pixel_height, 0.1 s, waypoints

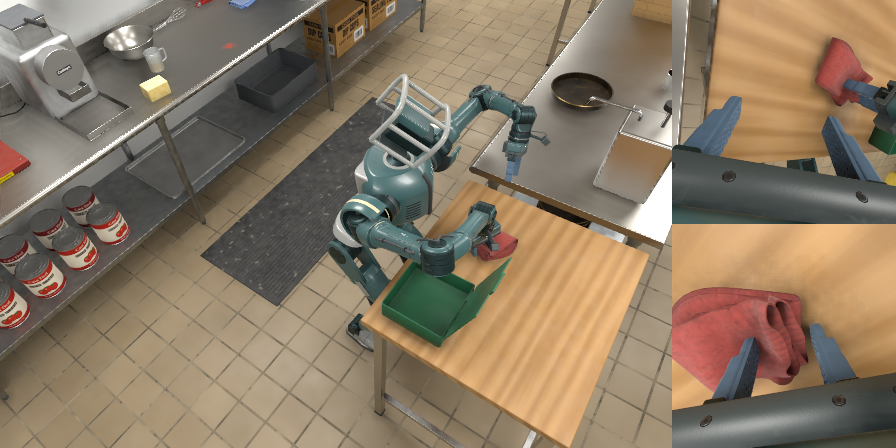R 408 1349 995, 14 99 7, -88 15 -44, 50. L 534 1218 1211, -10 89 -44, -52 -43 -74, 80. Base. Camera 1368, -5 76 64, 100 7 0

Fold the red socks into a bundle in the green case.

R480248015501500499501 L511174148 B500500500
